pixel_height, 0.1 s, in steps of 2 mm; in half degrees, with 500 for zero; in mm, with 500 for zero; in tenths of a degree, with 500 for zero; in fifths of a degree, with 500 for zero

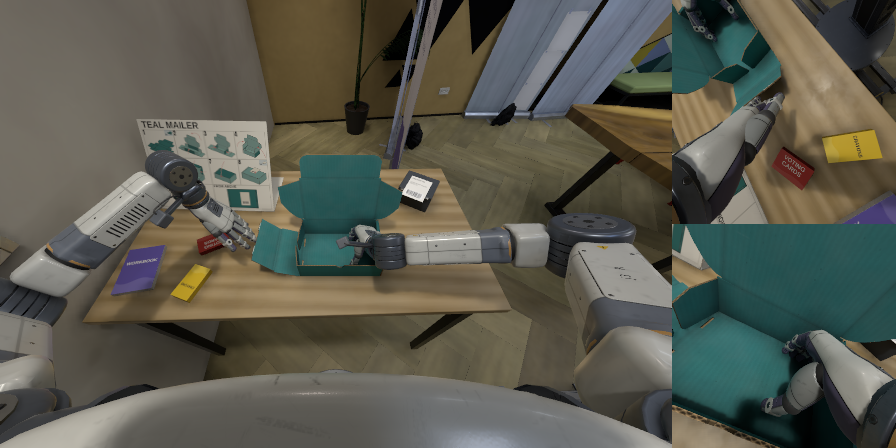R 55 604 373, -26 96 5, 1 -4 100, 80, tips 19 -1 124, 21 93 126, 4 94 125, -11 93 121, -27 96 106. L -343 512 352, -52 86 -1, -85 -52 -4, 32, tips 55 -104 74, 26 -141 100, 4 -161 91, -18 -144 98, -39 -121 88. Base. Head 0 52. Camera 1402, 0 79 62, 100 0 0

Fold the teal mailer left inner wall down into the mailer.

R354252390497500502499t496501500i500500500m500500500r499502501l499501500 L208239439500501491499t500500500i500497496m500500497r499500500l500498497 B500500500
